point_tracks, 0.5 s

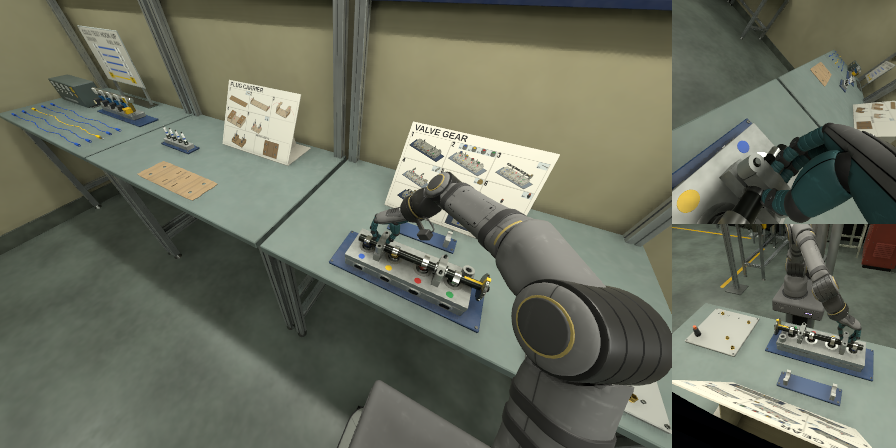R 128 40 660, 0 71 71, -89 -33 33, 13, tips 12 26 104, 20 52 105, 6 51 106. Base. Camera 597, 0 -70 -71
0: (388.9, 203.8, 0.575)
1: (388.0, 239.8, 0.654)
2: (376.4, 235.6, 0.665)
3: (0.012, 0.026, 0.104)
4: (0.020, 0.052, 0.105)
5: (0.006, 0.051, 0.106)
base: (0.000, 0.000, 0.000)

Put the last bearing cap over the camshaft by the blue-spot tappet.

0: (388.5, 205.8, 0.580)
1: (385.4, 240.4, 0.661)
2: (378.4, 237.9, 0.668)
3: (0.013, 0.037, 0.101)
4: (0.020, 0.047, 0.103)
5: (0.005, 0.045, 0.103)
